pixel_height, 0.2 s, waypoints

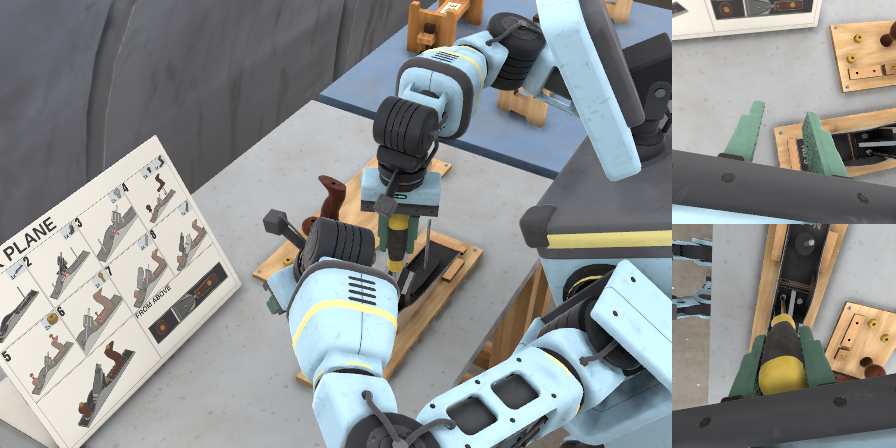R 91 831 976, -1 100 0, -99 -1 10, 29. L -68 845 872, -34 82 45, 79 -1 61, 38. Base. Camera 1025, 0 63 78, 100 0 0

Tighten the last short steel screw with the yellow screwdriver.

R396242194500559500471 L287297180 B500500500
